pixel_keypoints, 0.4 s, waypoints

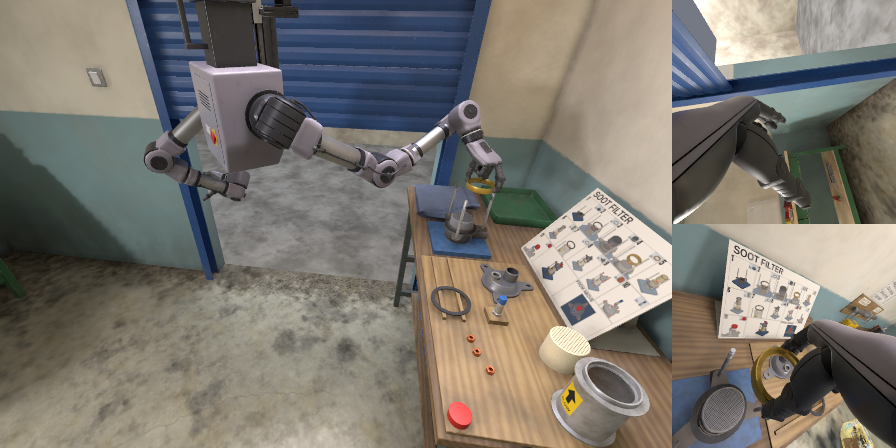R 473 -133 1000, -1 84 54, 64 42 -64, 82, tips 14 0 125, 25 98 127, 5 97 125, -12 43 56, -28 40 51. L -605 -152 1421, -85 52 8, 32 64 -69, 96, tips 15 12 123, 26 -105 124, 5 -106 125, -16 -106 122, -40 -102 103. Base. Camera 1543, 1 -84 -54

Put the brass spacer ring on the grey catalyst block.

R641404577621446565644460580t501517501i500496501m500489500r500500500l500499500 L390429500369461500369439500t500500500 B500500500
